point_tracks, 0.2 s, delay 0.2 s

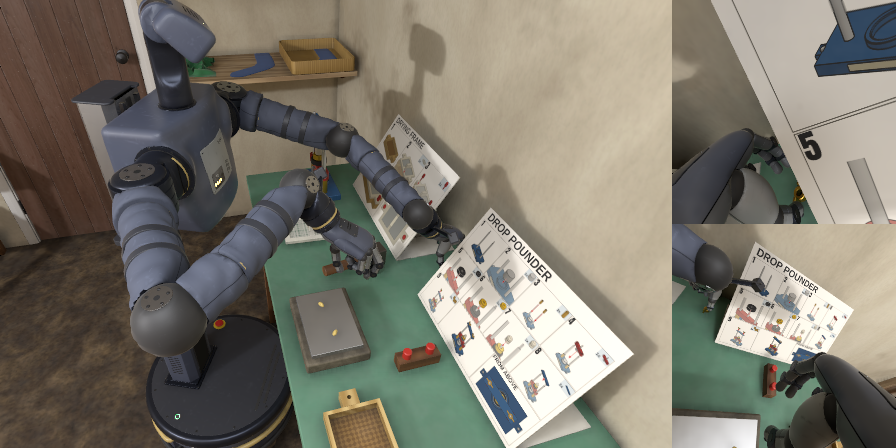R 37 93 869, -2 79 61, 99 10 -10, 41, tips 15 19 125, 24 74 125, 6 75 126, -10 41 66, -21 39 59. L 315 102 1163, 11 82 57, -83 39 -40, 41, tips 15 -19 124, 24 -75 126, 6 -75 125, -10 -40 66, -21 -39 59. Base. Camera 837, 2 -79 -61
0: (355.8, 222.1, 0.795)
1: (338.4, 266.2, 0.872)
2: (367.6, 269.6, 0.866)
3: (0.015, 0.019, 0.125)
4: (0.024, 0.074, 0.125)
5: (0.006, 0.075, 0.126)
6: (-0.010, 0.041, 0.066)
7: (-0.021, 0.039, 0.059)
10: (451.0, 224.4, 1.095)
11: (440.9, 264.4, 1.151)
12: (456.7, 255.2, 1.175)
13: (0.015, -0.019, 0.124)
14: (0.024, -0.075, 0.126)
15: (0.006, -0.075, 0.125)
16: (-0.010, -0.040, 0.066)
17: (-0.021, -0.039, 0.059)
base: (0.000, 0.000, 0.000)

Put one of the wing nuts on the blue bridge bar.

0: (355.8, 222.2, 0.795)
1: (338.5, 266.4, 0.872)
2: (367.5, 269.7, 0.866)
5: (0.006, 0.076, 0.126)
10: (446.5, 233.0, 1.114)
11: (440.3, 271.5, 1.171)
12: (451.1, 262.0, 1.195)
13: (0.015, -0.024, 0.124)
14: (0.024, -0.068, 0.126)
15: (0.006, -0.070, 0.125)
